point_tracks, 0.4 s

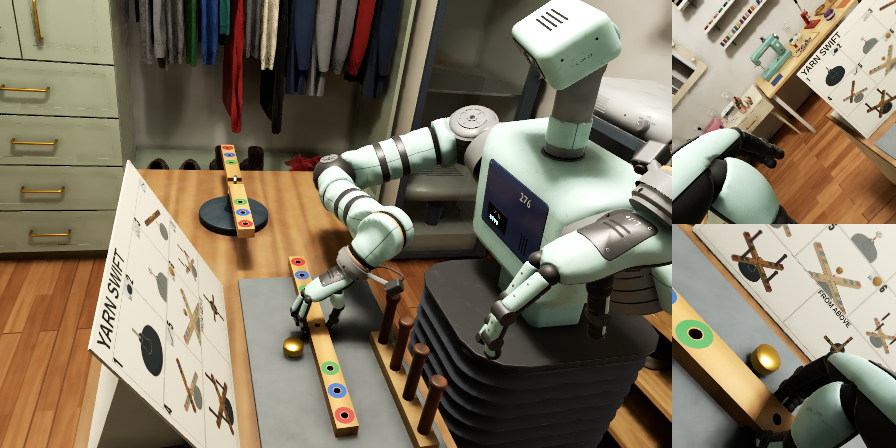R -32 174 888, -13 86 50, -96 2 -27, 27, tips 13 19 104, 18 59 106, 3 59 105. L 165 86 406, -13 86 50, 96 -1 27, 81, tips 13 10 103, 18 -89 104, 3 -90 105. Base. Camera 626, 13 -86 -50
0: (324.5, 267.3, 0.828)
1: (329.6, 323.2, 0.894)
2: (303.1, 325.1, 0.882)
3: (0.013, 0.019, 0.104)
4: (0.018, 0.059, 0.106)
5: (0.003, 0.059, 0.105)
10: (602.9, 198.1, 0.346)
11: (597.0, 327.9, 0.420)
12: (487.7, 337.1, 0.393)
13: (0.013, 0.010, 0.103)
14: (0.018, -0.089, 0.104)
15: (0.003, -0.090, 0.105)
base: (0.000, 0.000, 0.000)

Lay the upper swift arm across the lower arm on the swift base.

0: (324.8, 232.7, 0.822)
1: (325.9, 291.9, 0.886)
2: (307.5, 292.8, 0.877)
3: (0.015, 0.036, 0.100)
4: (0.018, 0.047, 0.103)
5: (0.004, 0.053, 0.103)
10: (603.1, 198.4, 0.346)
11: (597.2, 328.2, 0.419)
12: (487.8, 337.4, 0.393)
